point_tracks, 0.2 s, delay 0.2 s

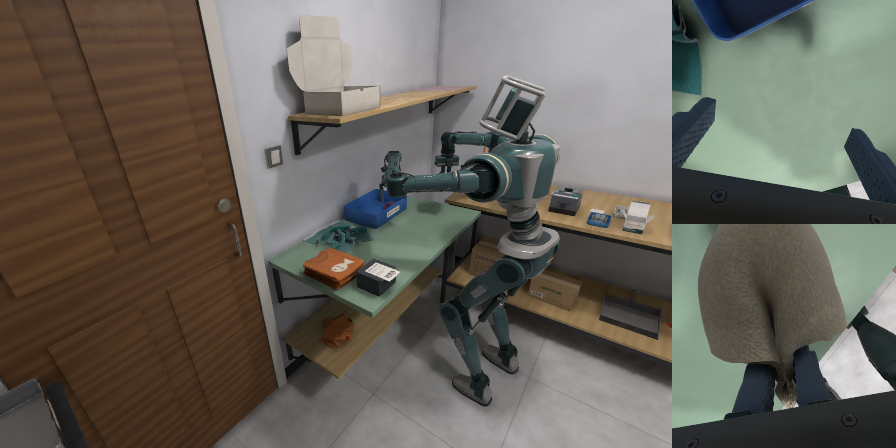R 574 -239 1738, 5 90 44, 100 -6 1, 16. L 290 -130 1665, 7 90 43, 97 -15 17, 110. Base. Camera 806, -7 -90 -43
0: (446.3, 155.1, 1.686)
1: (440.7, 177.8, 1.738)
2: (447.5, 177.4, 1.738)
10: (392.7, 174.3, 1.613)
11: (404.6, 195.5, 1.676)
12: (380.3, 199.1, 1.653)
base: (0.000, 0.000, 0.000)

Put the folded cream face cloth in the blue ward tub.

0: (446.2, 155.1, 1.685)
1: (441.3, 177.8, 1.737)
2: (446.7, 177.5, 1.738)
10: (392.6, 174.5, 1.613)
11: (404.5, 195.6, 1.675)
12: (380.2, 199.3, 1.653)
base: (0.000, 0.034, 0.029)
